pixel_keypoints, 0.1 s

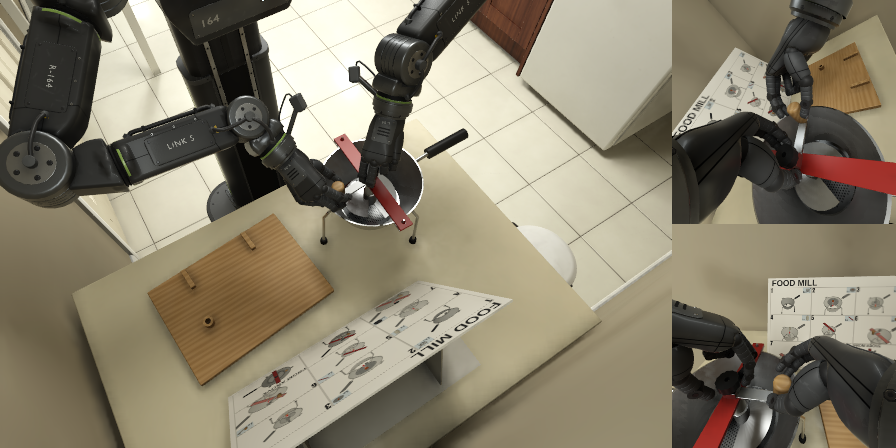R 7 -62 798, 64 16 75, 31 84 -45, 29, tips 12 19 104, 20 60 106, 5 60 105, -9 34 55, -18 33 50. L 66 -98 819, 2 45 89, 31 -85 42, 30, tips 13 -18 104, 21 -61 106, 5 -60 105, -8 -36 48, -18 -34 44. Base. Camera 857, -1 -47 -88

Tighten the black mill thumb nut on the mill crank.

R455421500499428502508465498t501500500i500500500m500500500r500500500l500500500 L540353497533405496539433496t500500500i500501500m500500500r500501502l500500502 B500500500
